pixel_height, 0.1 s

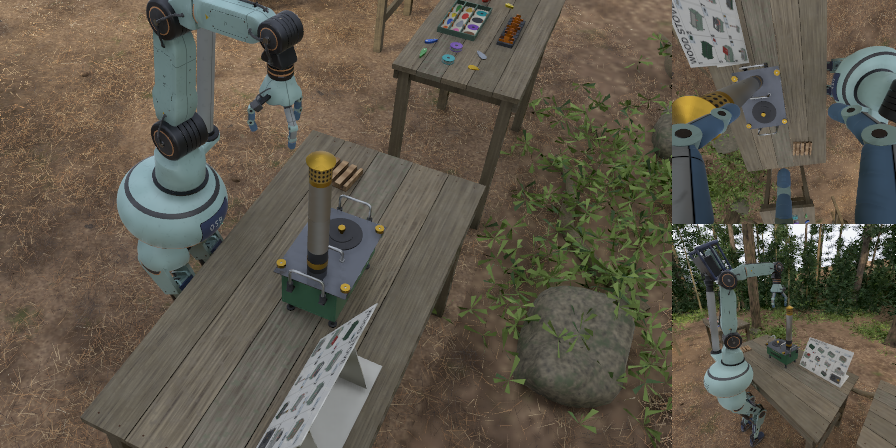R -87 958 1249, -1 100 1, -46 -1 89, 110, tips 0 -63 146, 54 32 147, -55 31 147. Base. Camera 1575, 3 71 70, 100 -5 0

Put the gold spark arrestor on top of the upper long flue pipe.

R271124614500500500501t500499500i501500500m500501500 B500500500
